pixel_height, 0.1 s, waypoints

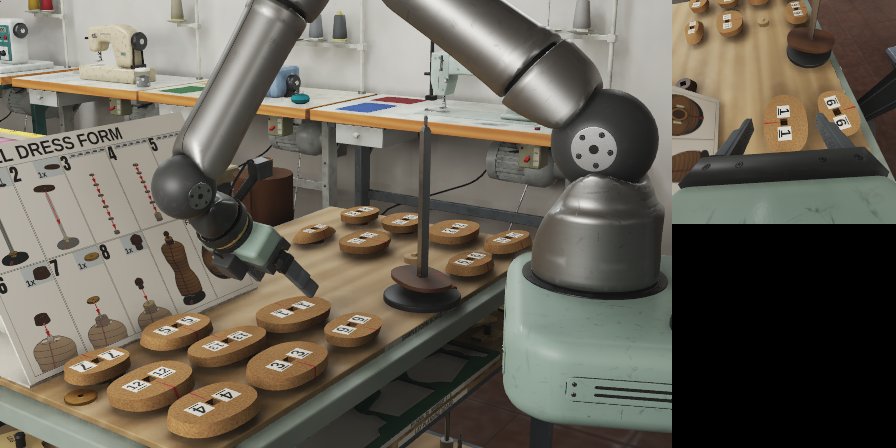R -75 409 1160, 48 71 52, 74 0 -67, 90. Base. Camera 492, 0 27 96, 100 1 0

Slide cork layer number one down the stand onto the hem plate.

R293300048500501500500 B500500500
